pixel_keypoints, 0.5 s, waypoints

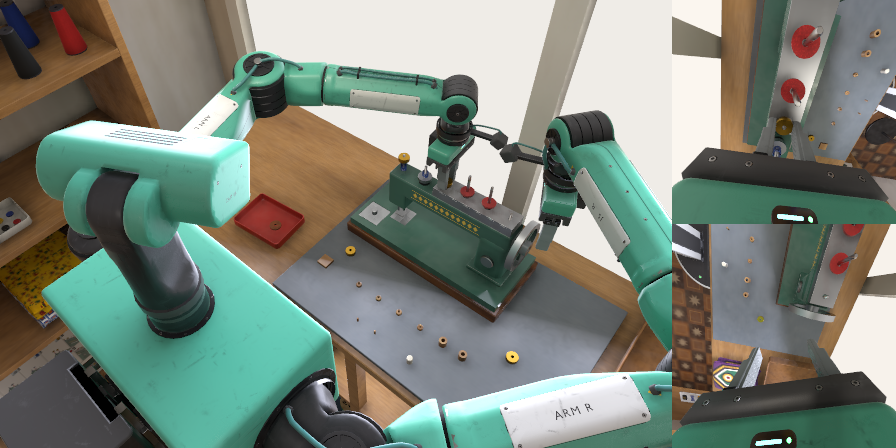R 372 6 927, 6 64 76, 32 -74 59, 68. L 239 -97 1125, 6 64 76, -63 61 -47, 23. Base. Camera 1068, -6 -64 -76

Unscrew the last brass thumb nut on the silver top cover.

R724432500 L615368500604445496614421503 B500500500
